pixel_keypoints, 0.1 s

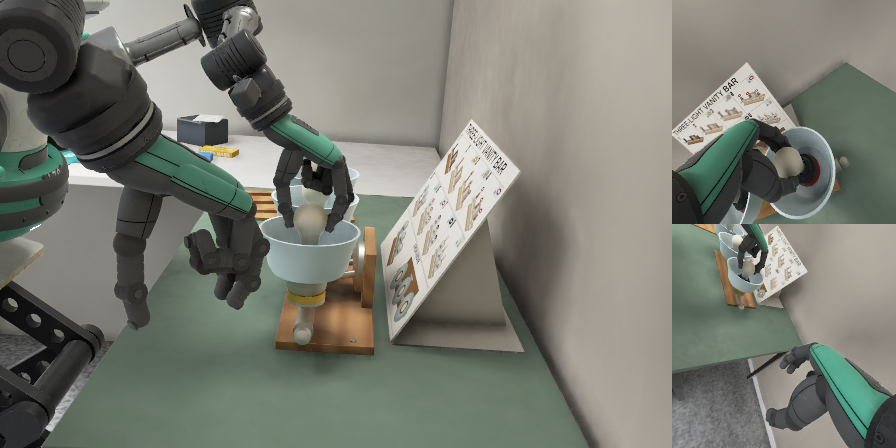R -113 55 549, -5 96 29, 75 -15 64, 62, tips 14 8 124, 23 85 125, 6 85 126, -10 40 66, -22 39 60. L -32 -7 948, -6 95 30, -99 -4 -9, 33, tips 15 -21 124, 25 -70 126, 6 -68 125, -9 -40 60, -21 -40 54. Base. Camera 457, 6 -95 -30

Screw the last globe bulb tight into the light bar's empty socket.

R348373499296628497397590502t500500500i500500500m500500500r500500499l501500500 L478354499459487508486494489t501485497i498513497m500508497r499499498l500500499 B500500500
